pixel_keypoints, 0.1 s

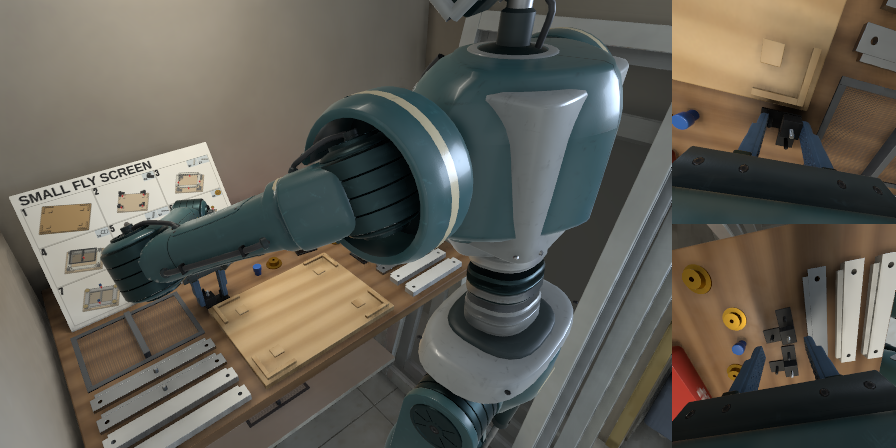R 122 6 1070, 4 84 54, 66 38 -65, 54. L -275 157 952, 4 84 55, -78 37 -51, 42. Base. Camera 1479, -4 -84 -54

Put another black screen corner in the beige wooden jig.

L363530491364604494386588489
